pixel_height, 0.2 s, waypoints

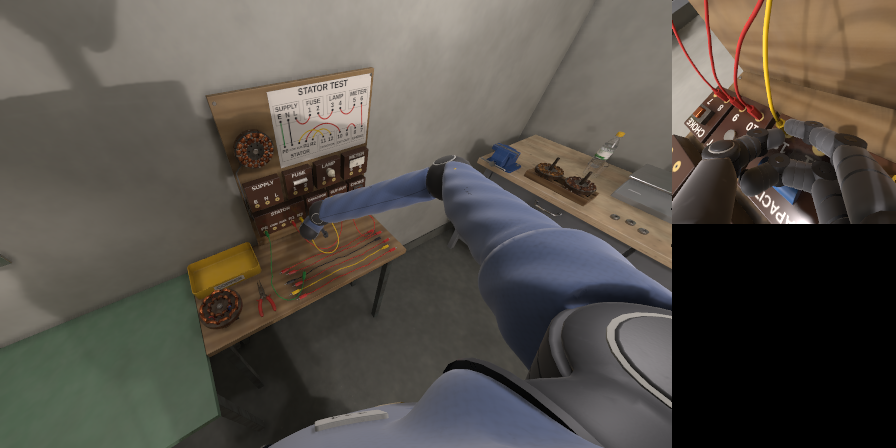R -64 801 864, 14 46 88, -87 48 -10, 0, tips 0 -10 173, 15 9 173, -15 -25 120. Base. Head -20 45. Camera 931, 0 72 70, 100 0 0

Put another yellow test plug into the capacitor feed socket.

R322210130500500500500t500488500i500515506m500500500 B500500500
